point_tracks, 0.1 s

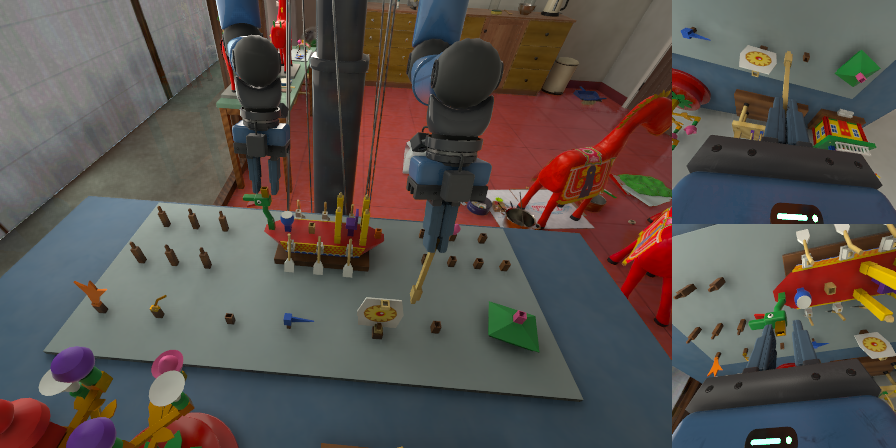R -142 -77 609, -6 84 53, 100 8 -2, 26. L 148 26 448, -3 92 40, 100 1 4, 6. Base. Camera 560, 4 -72 -69
0: (260.7, 125.2, 0.545)
1: (253.8, 184.4, 0.609)
2: (276.3, 186.2, 0.608)
10: (448.8, 160.2, 0.400)
11: (443.1, 240.6, 0.448)
12: (425.7, 240.4, 0.447)
base: (0.000, 0.000, 0.000)

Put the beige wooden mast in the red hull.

0: (254.6, 114.3, 0.527)
1: (249.6, 176.6, 0.592)
2: (269.6, 178.4, 0.590)
10: (419.2, 142.5, 0.403)
11: (414.2, 224.3, 0.452)
12: (400.9, 224.0, 0.451)
